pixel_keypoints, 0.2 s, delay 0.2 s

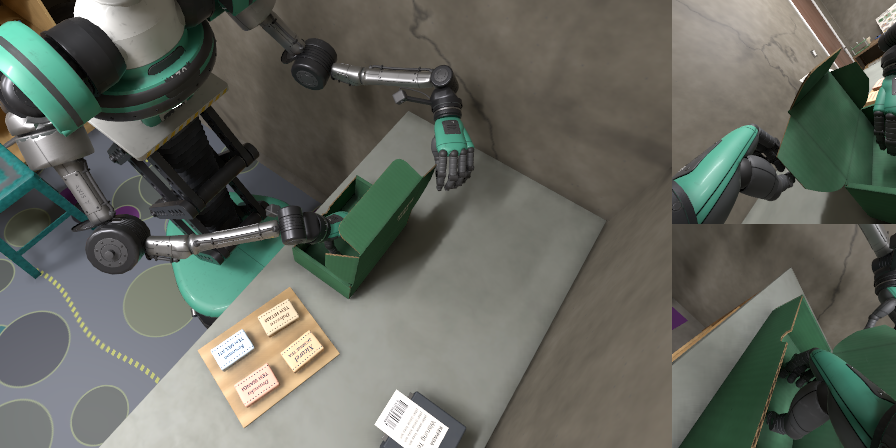R 29 51 1037, 30 64 71, 65 -68 34, 51, tips 15 14 124, 21 79 125, 4 80 125, -13 80 122, -28 82 109. L 231 -91 949, 2 88 47, -4 -47 88, 6, tips 15 -36 124, 21 -57 125, 4 -58 126, -12 -59 121, -27 -61 109. Base. Camera 1755, 1 -48 -88

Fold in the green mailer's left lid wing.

R496486515499552512520518516t503499500i504512501m500499499r500500500l500500500 L583350519582425521587432516t500502500i500497500m500498499r500498500l500498500 B500500500
